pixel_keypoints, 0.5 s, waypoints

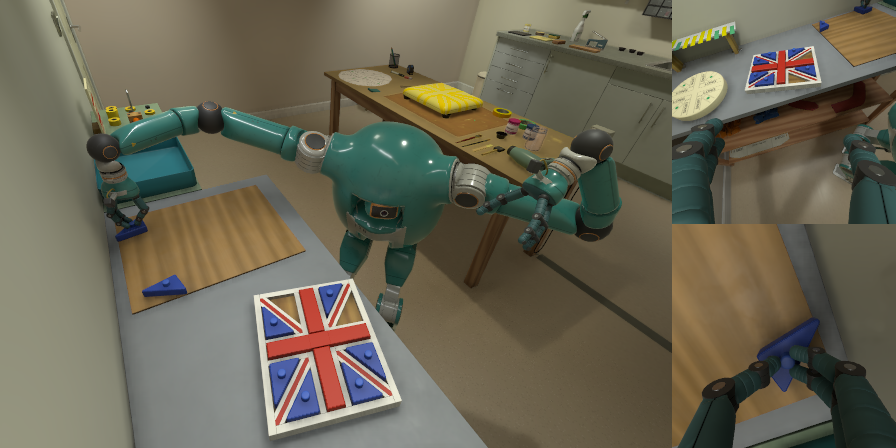R -598 -8 1015, -5 78 62, -98 6 -17, 8, tips 0 -12 145, 12 14 146, -12 13 146. L 368 0 760, -70 69 17, -25 -46 86, 126, tips 0 75 145, 12 -74 147, -12 -74 147. Base. Camera 709, 5 -78 -63

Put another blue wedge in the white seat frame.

R283435485300487485292488487t500514493i500487495m500488495 L709441500 B500500500
